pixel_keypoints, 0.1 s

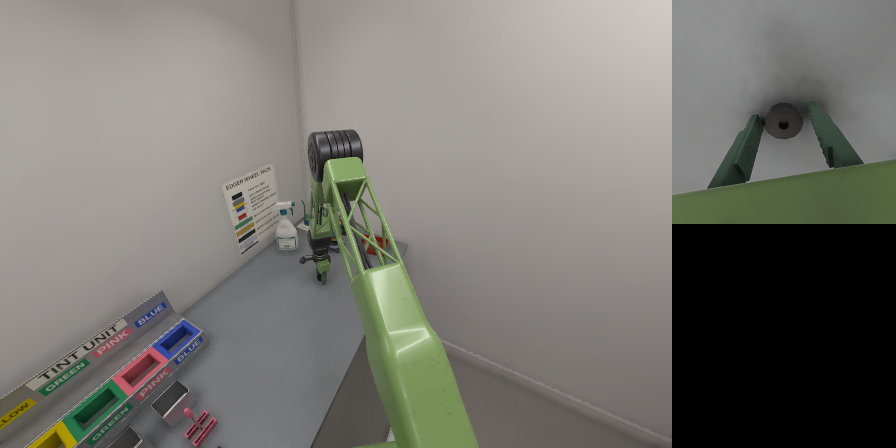R -70 261 1142, 0 83 55, -41 -50 76, 59. Head -7 33. Camera 851, 0 -83 -55

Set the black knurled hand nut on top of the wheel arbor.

R484552501487587506482574496
